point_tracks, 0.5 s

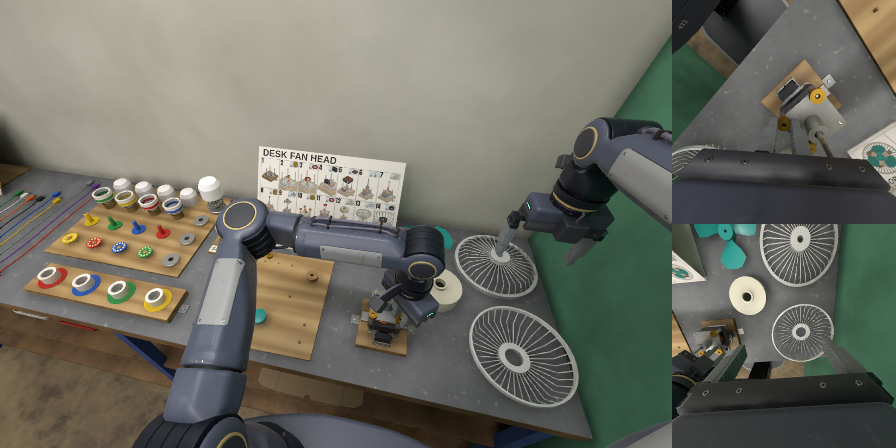R 371 53 548, 0 70 71, 98 14 -14, 110. L 142 204 641, 0 70 71, -49 -62 61, 18. Base. Camera 712, 0 -70 -71
0: (570.4, 203.2, 0.463)
1: (496.9, 246.1, 0.557)
2: (571.8, 257.1, 0.539)
10: (410.1, 286.0, 0.556)
11: (394.6, 309.4, 0.653)
12: (405.4, 323.4, 0.630)
base: (0.000, 0.000, 0.000)

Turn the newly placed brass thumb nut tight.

0: (570.4, 203.4, 0.463)
1: (496.9, 246.2, 0.558)
2: (571.9, 257.2, 0.539)
10: (410.2, 286.0, 0.557)
11: (393.1, 306.7, 0.658)
12: (407.7, 326.5, 0.626)
